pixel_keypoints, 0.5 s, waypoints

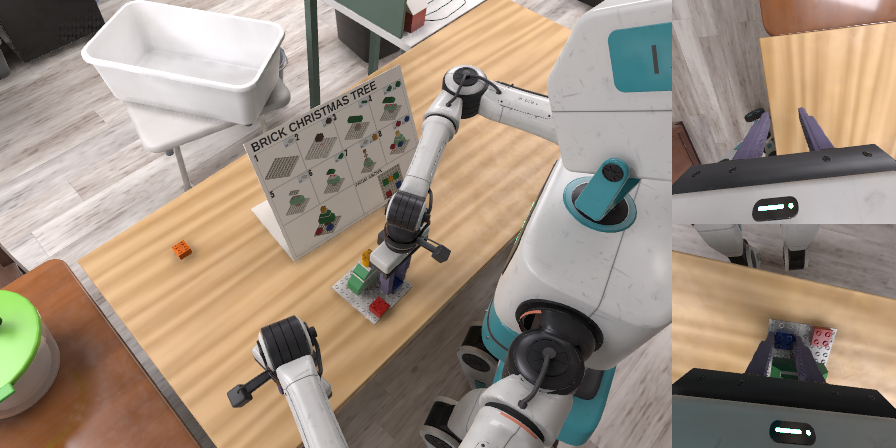R 125 126 1104, 0 57 82, -69 59 -41, 36. L -68 309 883, 0 58 82, -72 -57 40, 54. Base. Camera 1001, 0 -58 -82

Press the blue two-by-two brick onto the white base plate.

R561535489567563493545596486 L456725500447738500475782500 B500500500
